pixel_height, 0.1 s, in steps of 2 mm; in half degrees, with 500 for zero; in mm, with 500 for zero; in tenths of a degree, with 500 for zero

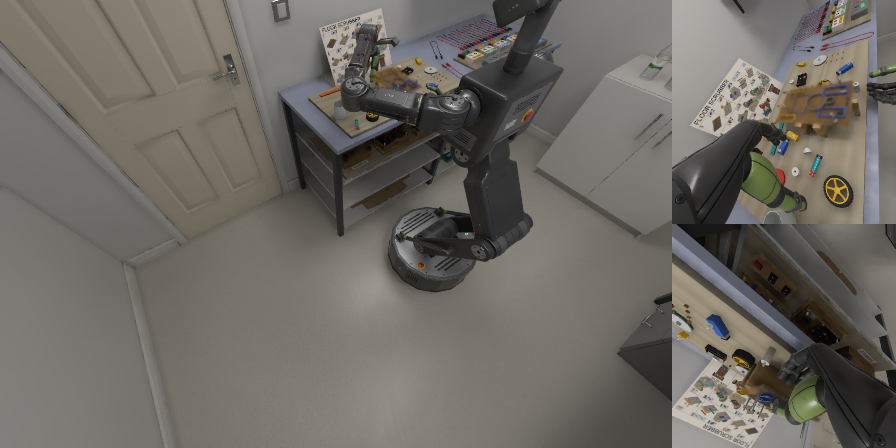R 431 786 1327, -57 -17 80, -11 99 13, 27, tips 15 26 125, 21 68 125, 4 68 125, -12 68 121, -28 70 110. L 143 650 1263, 1 100 0, -23 0 -97, 85, tips 15 3 125, 24 -96 126, 7 -96 125, -10 -40 66, -22 -39 60. Base. Camera 1696, -3 83 56, 100 4 0

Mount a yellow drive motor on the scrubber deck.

R430092457500500500500t500500500i500501500m500500500r500500501l500500500 L372072523500500500501t500500500i500500500r500500500l500500500 B500500500
